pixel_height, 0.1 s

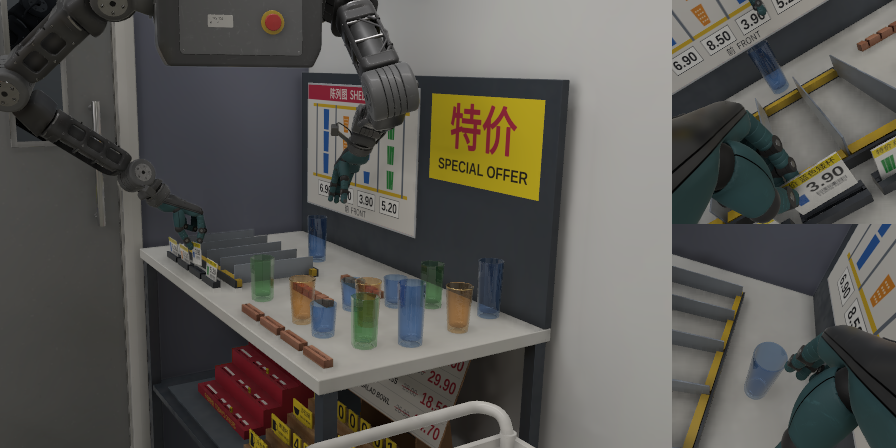R 11 330 1901, -16 97 -18, -24 14 96, 96, tips 15 -12 123, 21 106 124, 4 106 125, -13 107 122. L -355 445 1853, 16 99 -4, -86 12 -49, 0, tips 15 -40 124, 24 -52 125, 7 -52 126, -10 -43 56. Base. Camera 519, 0 20 98, 100 -1 0

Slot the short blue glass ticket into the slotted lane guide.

R337197189 L192244072499499500500t502489496i499504498m499506497r500500500
